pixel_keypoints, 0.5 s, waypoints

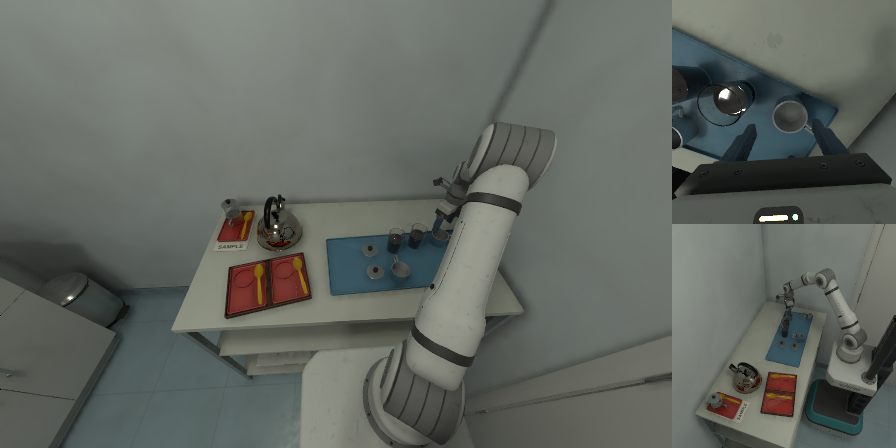R 411 2 863, -1 70 72, 82 -41 41, 80. Base. Camera 1571, 0 -69 -72

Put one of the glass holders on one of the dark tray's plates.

R617470523598512522613496521 B500500500
